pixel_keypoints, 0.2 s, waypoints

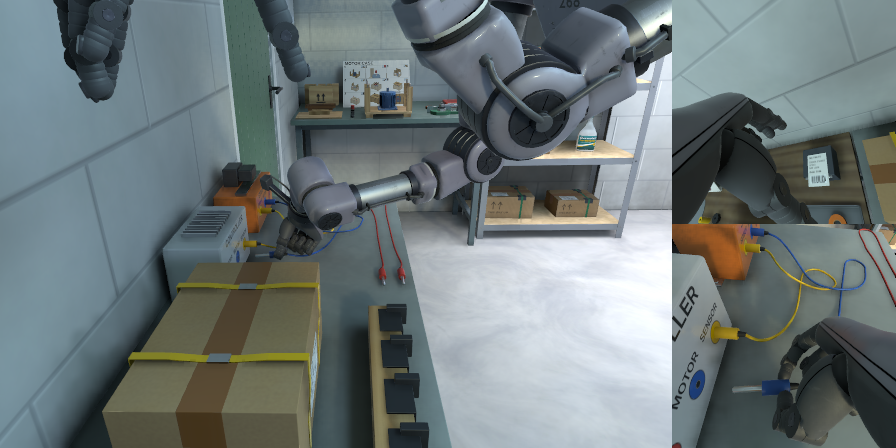R -119 72 988, -47 85 23, 29 -9 95, 2, tips 13 34 108, 22 56 109, 5 45 63, -12 43 55, -28 40 51. L -81 -96 287, 2 92 40, 93 -17 34, 96, tips 15 12 123, 26 -105 124, 5 -106 125, -16 -106 122, -40 -102 103. Base. Camera 498, -2 -92 -40

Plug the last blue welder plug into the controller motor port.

R465480495438552502442551496t503511495i499490495m500499500r500500500l500500500 L337064500458259500265275501 B500500500
